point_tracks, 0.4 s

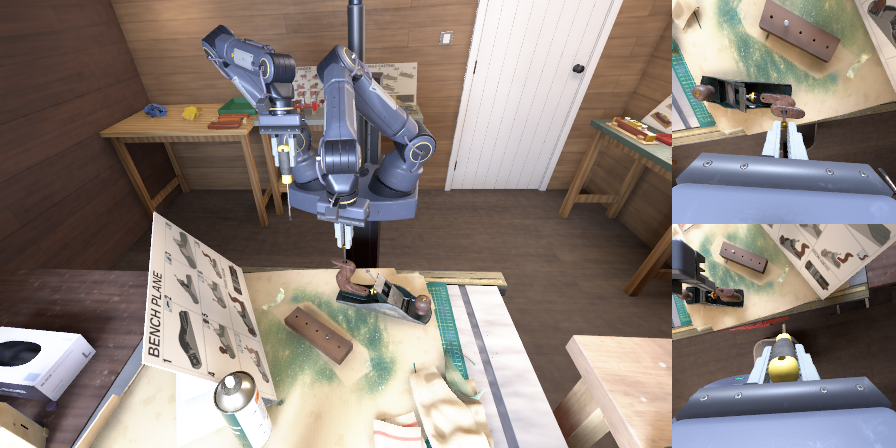R -136 -168 832, 2 93 37, -98 -6 21, 32. L 21 44 752, 5 80 60, -94 -17 30, 9. Base. Camera 670, -5 -80 -59
0: (280.7, 113.2, 0.788)
1: (293.7, 160.6, 0.827)
2: (275.6, 160.3, 0.838)
10: (341.8, 199.5, 0.680)
11: (338.0, 240.0, 0.756)
12: (349.4, 242.2, 0.748)
base: (0.000, 0.000, 0.000)

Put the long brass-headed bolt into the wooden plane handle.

0: (280.7, 113.1, 0.788)
1: (288.2, 160.4, 0.830)
2: (281.0, 160.3, 0.834)
10: (342.6, 215.7, 0.706)
11: (340.6, 253.6, 0.782)
12: (348.1, 255.2, 0.775)
